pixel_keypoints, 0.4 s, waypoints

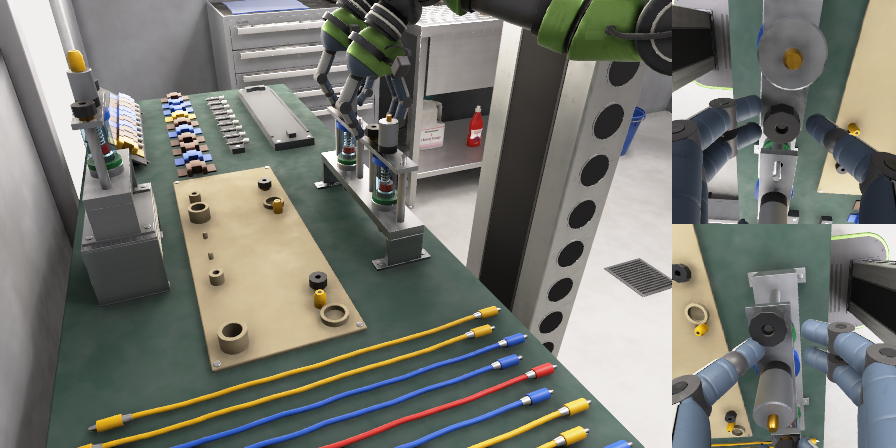R 19 -237 929, 1 85 53, 94 -20 29, 28, tips 0 -23 146, 12 21 147, -12 22 146. L 61 -157 809, 1 85 53, -94 20 -29, 33, tips 0 26 145, 12 -24 147, -12 -24 146. Base. Camera 478, -2 -85 -53

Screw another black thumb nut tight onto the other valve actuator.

R503206511490310510517304511t500499500i500500500m500500500 L538241501519358500552350502t500501500i500500500m500499500 B500500500
